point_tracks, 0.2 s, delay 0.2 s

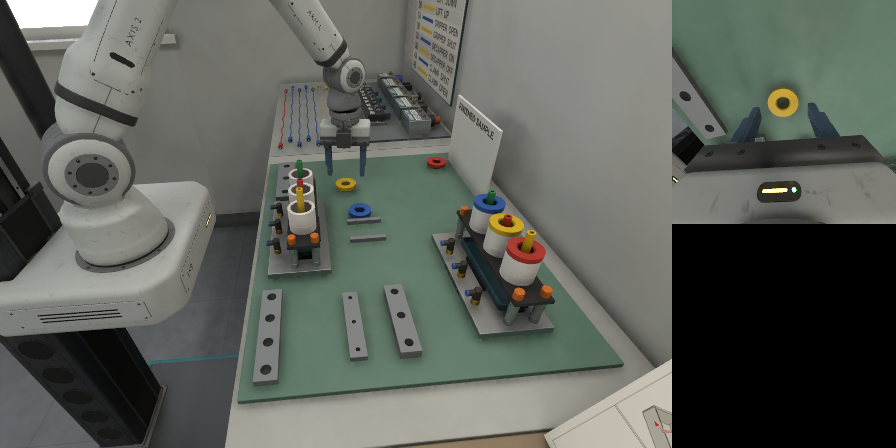R 25 -132 882, 3 80 59, 99 4 -11, 67. Base. Camera 1302, -3 -80 -59
0: (344.1, 121.3, 0.810)
1: (327.4, 168.6, 0.887)
2: (363.0, 169.4, 0.877)
base: (0.000, 0.000, 0.000)

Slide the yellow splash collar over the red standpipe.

0: (343.7, 134.8, 0.829)
1: (327.3, 180.1, 0.905)
2: (362.2, 181.0, 0.896)
